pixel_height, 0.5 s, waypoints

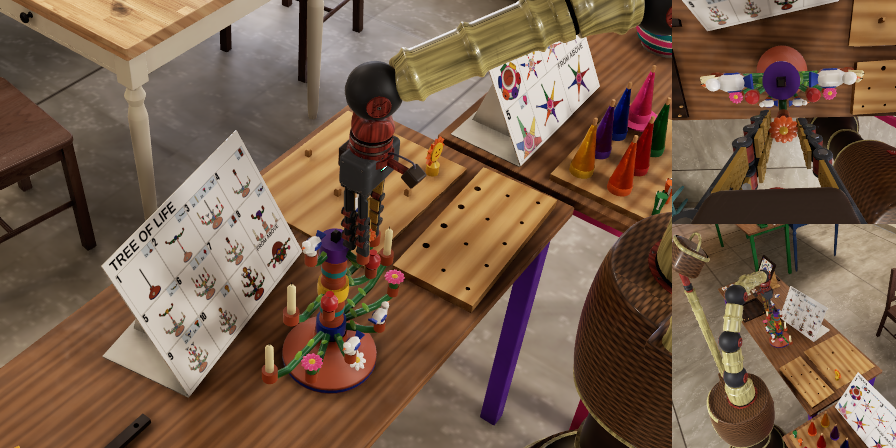R 86 1034 1069, 1 100 0, 59 -1 81, 33. Base. Camera 1387, 3 69 72, 100 -4 0

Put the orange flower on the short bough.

R364237341500500500493 B500500500
